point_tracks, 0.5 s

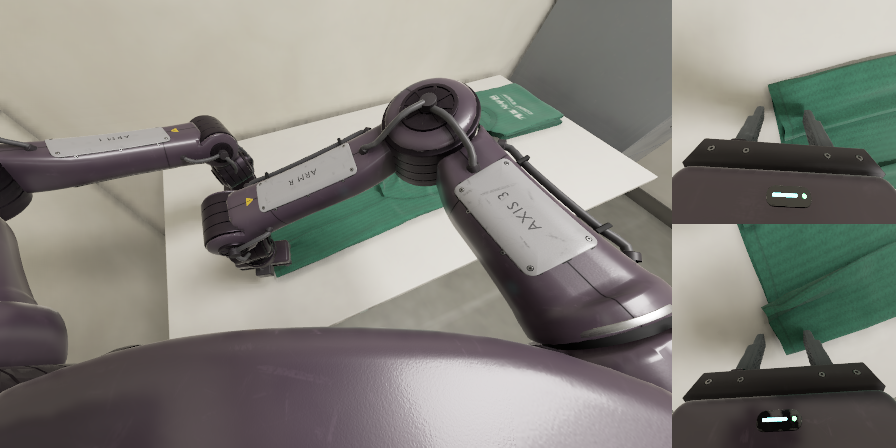R -160 102 599, -3 34 94, 99 -12 8, 55. L -231 -55 696, -4 31 95, 99 -12 8, 56. Base. Head 0 58. Camera 599, 0 -53 -85
0: (260.6, 252.0, 0.486)
1: (258.4, 264.3, 0.596)
2: (287.7, 260.5, 0.602)
10: (244.9, 186.3, 0.582)
11: (270.9, 203.2, 0.699)
12: (245.3, 206.1, 0.693)
base: (0.000, 0.000, 0.000)
head: (0.000, 1.013)

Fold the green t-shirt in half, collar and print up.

0: (262.2, 253.9, 0.493)
1: (259.7, 265.7, 0.602)
2: (288.6, 261.9, 0.608)
10: (245.9, 188.9, 0.588)
11: (271.4, 205.3, 0.705)
12: (246.1, 208.1, 0.699)
